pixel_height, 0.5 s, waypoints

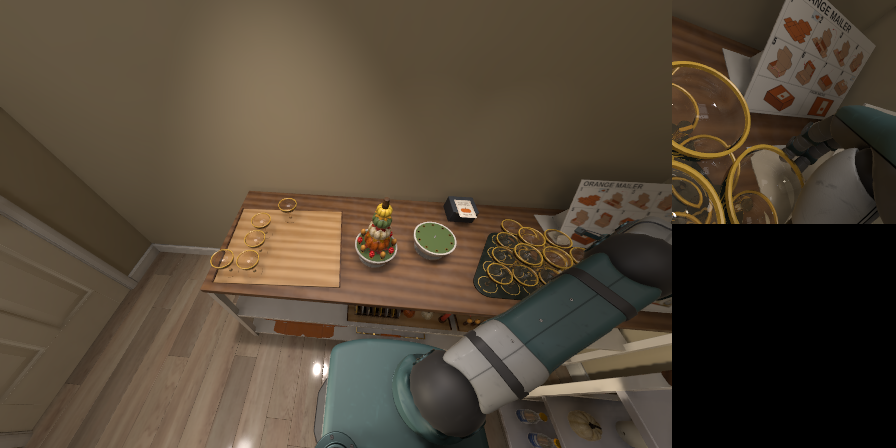R 833 646 388, 5 100 -7, 82 0 57, 74, tips 15 4 124, 21 93 126, 4 92 125. Base. Camera 858, 0 77 64, 100 0 0

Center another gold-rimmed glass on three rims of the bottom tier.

R585257212500500500522t500486499i500512499m500512500 B500500500
